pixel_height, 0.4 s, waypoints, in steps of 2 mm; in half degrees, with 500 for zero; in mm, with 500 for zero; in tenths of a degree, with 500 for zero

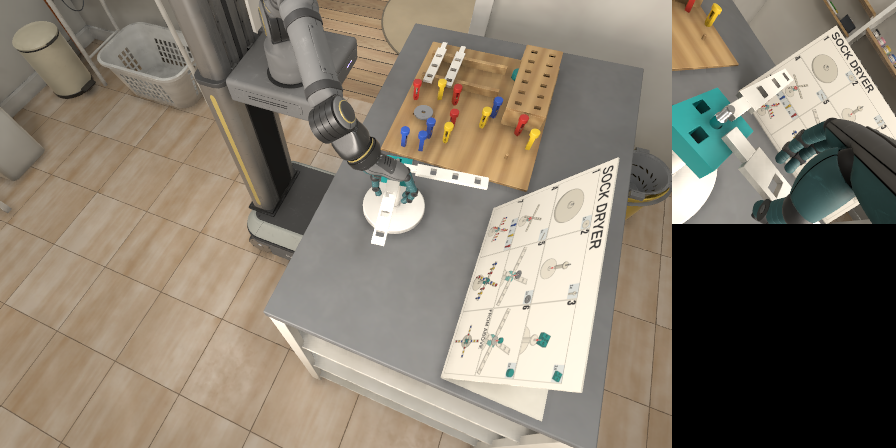R 62 696 462, 0 100 -8, 97 -2 -24, 40, tips 12 13 104, 18 66 105, 3 66 105. Base. Camera 1717, -6 87 49, 100 7 0

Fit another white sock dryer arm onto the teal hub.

R405160541501502499501t500500500i500500500m500500500 B500500500
